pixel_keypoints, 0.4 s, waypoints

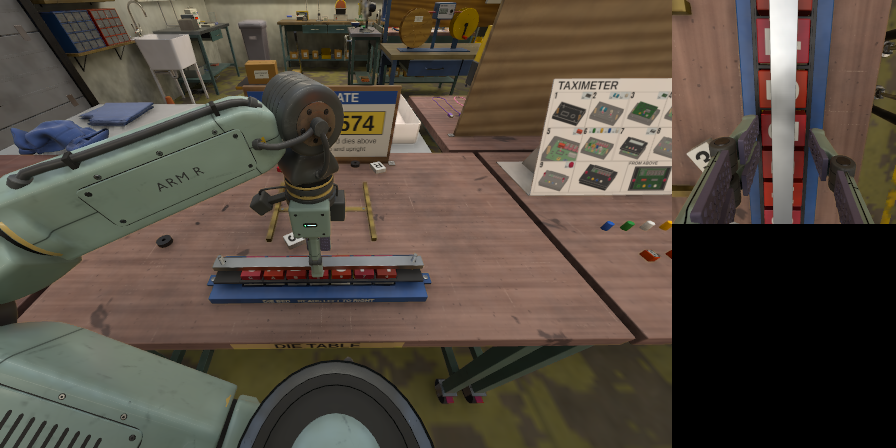R -33 57 418, 1 71 71, 1 71 -71, 46. Base. Head 0 45. Camera 420, 0 -71 -71

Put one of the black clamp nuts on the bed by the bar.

R448453494457512498464555494 B500500500
